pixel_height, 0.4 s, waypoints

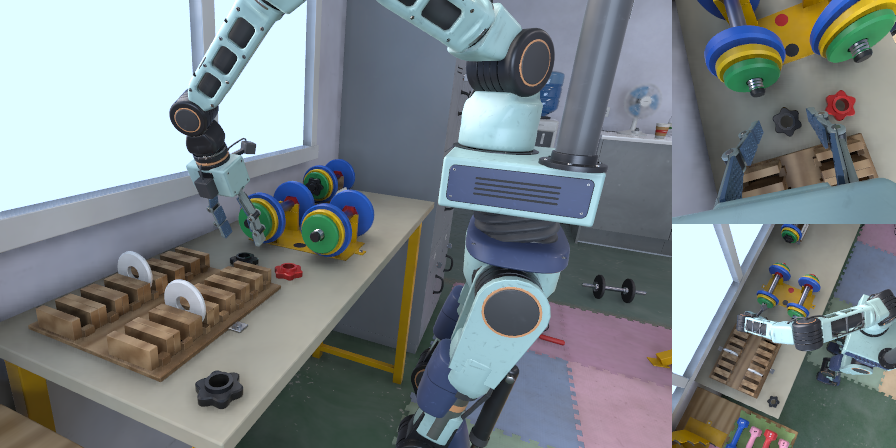R -187 310 850, 19 91 37, 89 0 -45, 78. Base. Camera 377, 2 31 95, 100 -5 0

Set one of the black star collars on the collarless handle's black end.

R241252018501500500500 B500500500
